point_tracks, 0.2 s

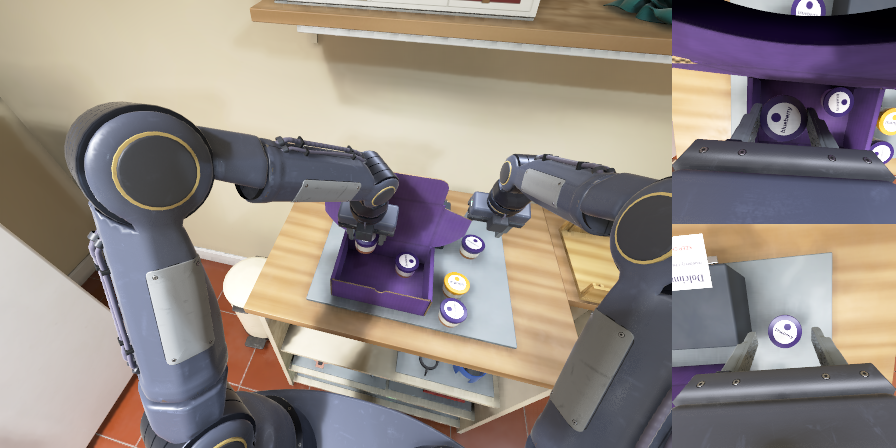R 351 12 728, 6 44 89, 97 18 -16, 70. L 69 28 677, 6 44 89, 97 19 -16, 56. Base. Camera 662, 0 -66 -75
0: (501.6, 203.0, 0.621)
1: (461.0, 224.6, 0.735)
2: (500.0, 231.5, 0.721)
10: (367.4, 209.7, 0.570)
11: (382.4, 238.7, 0.671)
12: (349.1, 232.2, 0.683)
base: (0.000, 0.000, 0.000)

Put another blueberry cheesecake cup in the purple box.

0: (501.8, 203.0, 0.621)
1: (461.1, 224.6, 0.735)
2: (500.1, 231.5, 0.721)
10: (367.1, 209.6, 0.570)
11: (381.5, 238.5, 0.671)
12: (349.5, 232.3, 0.683)
